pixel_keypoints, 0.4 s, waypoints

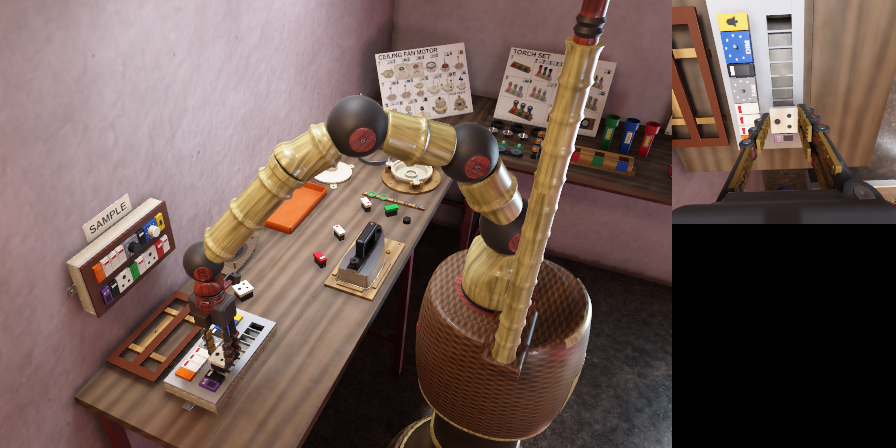R -265 296 1303, 1 80 61, 90 26 -35, 43. Base. Camera 1122, 0 -80 -61

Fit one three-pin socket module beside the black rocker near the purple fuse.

R379637503376685501395696504 B500500500
